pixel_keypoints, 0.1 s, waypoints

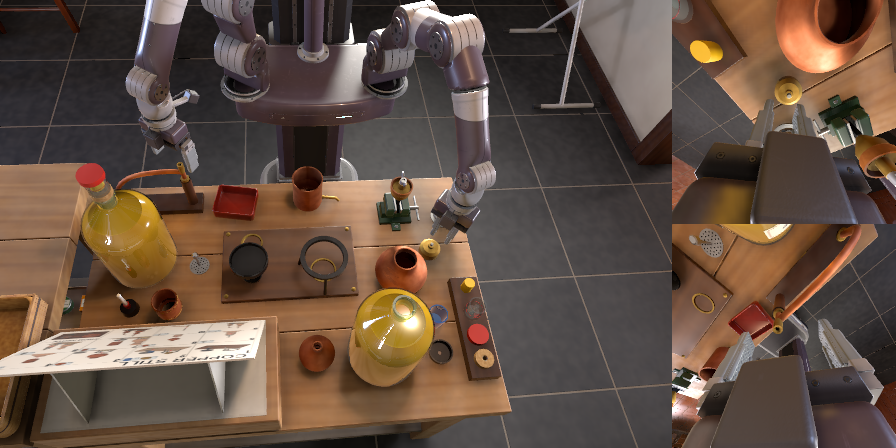R -385 -162 1128, -5 51 86, -87 -45 21, 94. L 266 24 1178, -13 56 82, -80 -54 24, 30. Base. Camera 1813, 6 -51 -86

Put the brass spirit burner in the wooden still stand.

R326346500 L620471501595504503610523500 B500500500
